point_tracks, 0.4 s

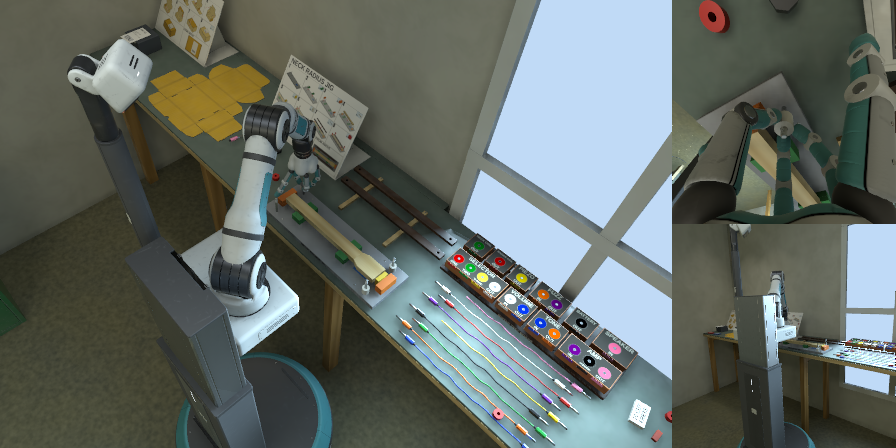R -115 -142 1864, -4 62 78, 77 51 -37, 20, tips 0 -18 146, 100 -32 139, 10 15 146, -11 14 147, -101 -33 139. Base. Camera 1446, 3 -62 -78
0: (302.1, 158.6, 1.770)
1: (298.3, 180.2, 1.872)
2: (306.9, 185.7, 1.857)
3: (0.000, -0.018, 0.146)
4: (0.100, -0.032, 0.139)
5: (0.010, 0.015, 0.146)
6: (-0.011, 0.014, 0.147)
7: (-0.101, -0.033, 0.139)
base: (0.000, 0.000, 0.000)

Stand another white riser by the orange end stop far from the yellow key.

0: (302.1, 165.2, 1.795)
1: (298.8, 186.3, 1.896)
2: (306.5, 191.3, 1.882)
3: (0.000, -0.016, 0.145)
4: (0.105, -0.035, 0.135)
5: (0.011, 0.013, 0.145)
6: (-0.010, 0.014, 0.147)
7: (-0.109, -0.036, 0.133)
